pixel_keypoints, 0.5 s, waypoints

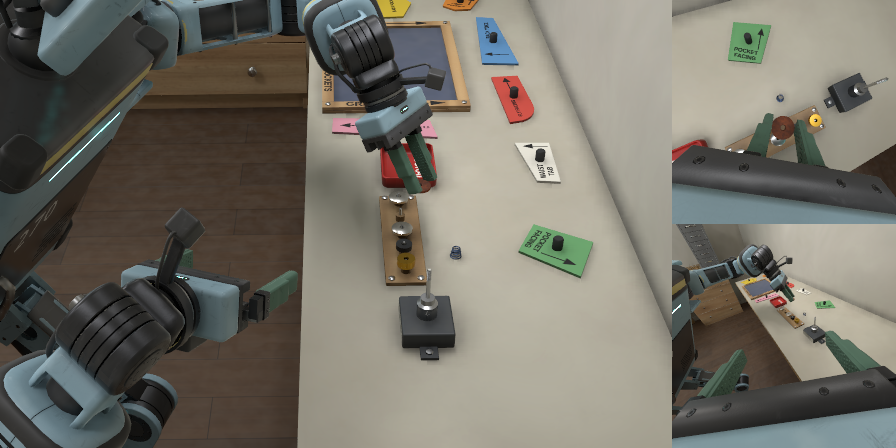R -103 49 978, 39 -22 90, 92 17 -35, 110. L 122 -65 1388, 41 87 27, -59 48 -65, 31. Base. Camera 884, -1 -81 -59

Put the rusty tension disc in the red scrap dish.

R335622500 L538268613571365629574355615 B500500500
